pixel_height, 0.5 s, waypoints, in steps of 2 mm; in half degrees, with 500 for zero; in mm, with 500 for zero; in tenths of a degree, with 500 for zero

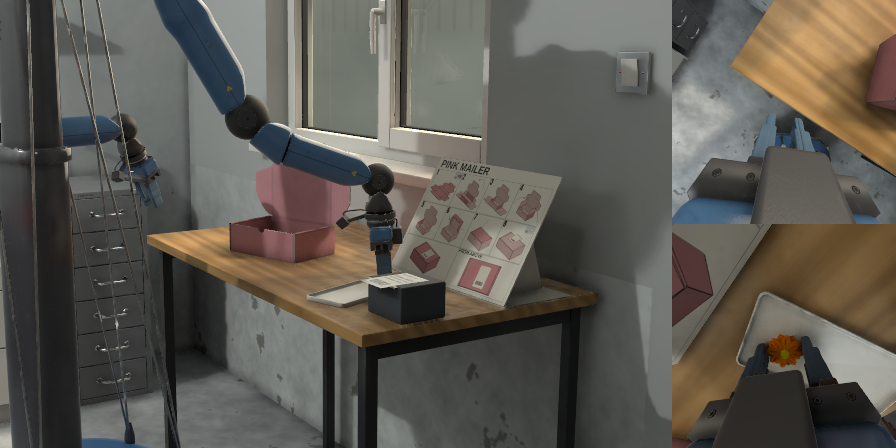R 112 532 2196, 9 100 -1, -10 0 -100, 48. L -489 426 2625, 25 90 35, 81 0 -58, 24. Base. Camera 1312, 0 18 98, 100 0 0

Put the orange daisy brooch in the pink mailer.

R384259410500499501490 L152200443500499500500 B500500500
